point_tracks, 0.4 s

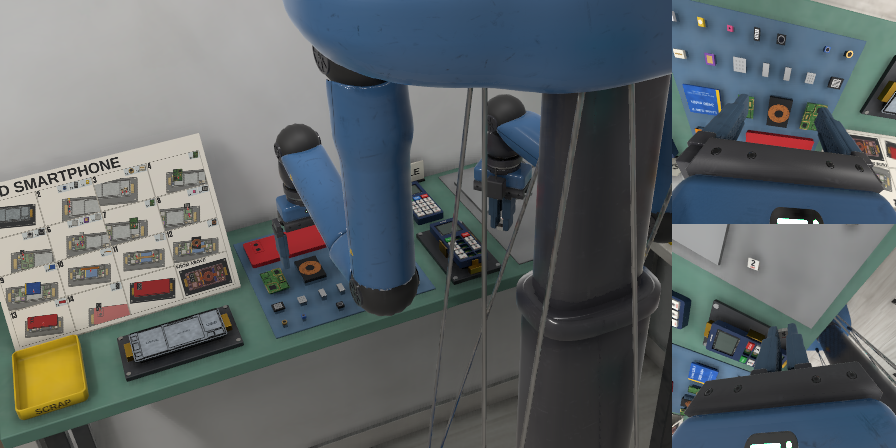R 313 -6 1605, 9 81 57, 87 21 -45, 13. L -44 51 1554, 9 82 57, -94 26 -23, 94. Base. Camera 1006, -9 -82 -57
0: (501.9, 165.6, 1.537)
1: (492.4, 217.9, 1.613)
2: (509.3, 221.6, 1.598)
10: (303.7, 196.1, 1.485)
11: (281.4, 259.4, 1.541)
12: (340.2, 242.5, 1.567)
base: (0.000, 0.000, 0.000)

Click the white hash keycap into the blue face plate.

0: (482.4, 180.7, 1.510)
1: (474.8, 236.7, 1.576)
2: (488.7, 233.7, 1.580)
10: (303.8, 196.0, 1.485)
11: (281.5, 259.4, 1.540)
12: (340.3, 242.4, 1.566)
